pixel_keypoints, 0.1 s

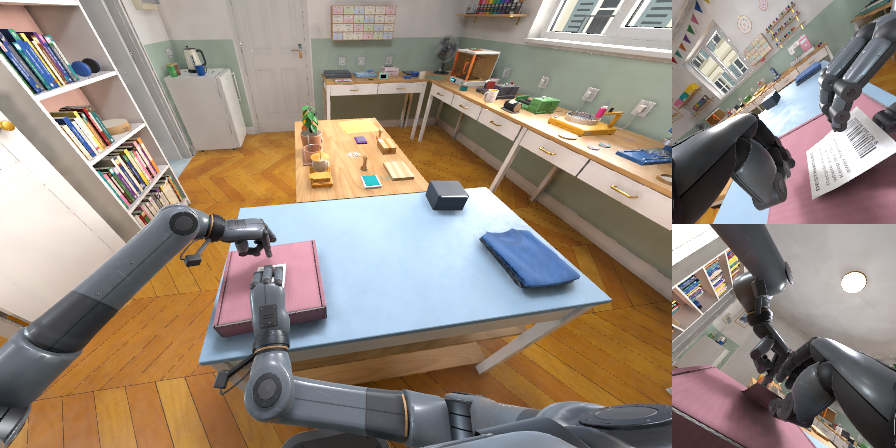R -162 140 530, -16 -17 97, -8 -98 -18, 24, tips 17 23 123, 25 64 124, 6 64 124, -14 65 121. L -188 77 614, 25 63 74, -87 48 -11, 0, tips 24 -44 81, 24 -48 124, 6 -44 75, -13 -40 67. Base. Head -9 43. Camera 580, 0 -73 -68

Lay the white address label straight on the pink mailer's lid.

R424623514432593510431573513t500500500i500500500m500500500r500500500 L407501492428545493434540493t500499500i500501500m500500500r500500500 E499500
